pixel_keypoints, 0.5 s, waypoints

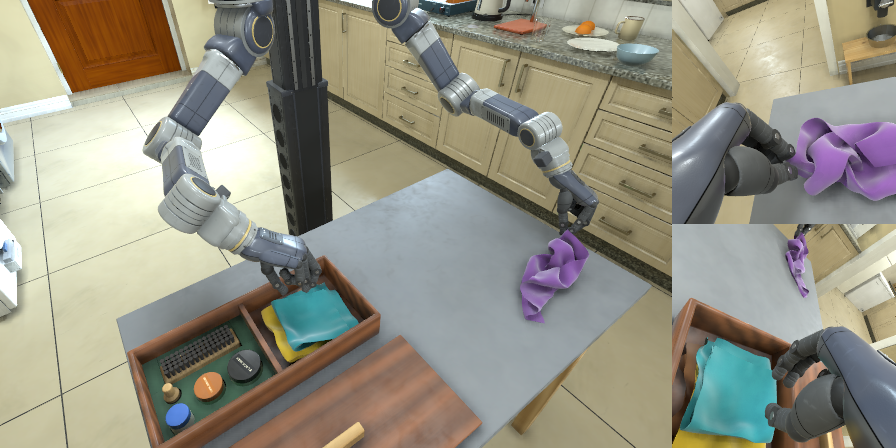R -76 111 682, 15 84 52, 97 -23 8, 24, tips 15 27 124, 24 66 125, 6 66 125, -10 40 66, -22 39 60. L 530 15 864, -6 90 43, -84 -28 47, 0, tips 15 -44 125, 24 -53 126, 5 -47 125, -10 -43 56, -22 -42 51. Base. Camera 654, -3 -76 -65

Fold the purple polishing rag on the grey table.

R442508500447594500467586500t500499500i500500500m500500500r500500499l500500500 L745433497723505498732509498t502481493i497511496m500509495r500500500l500500500 B500500500
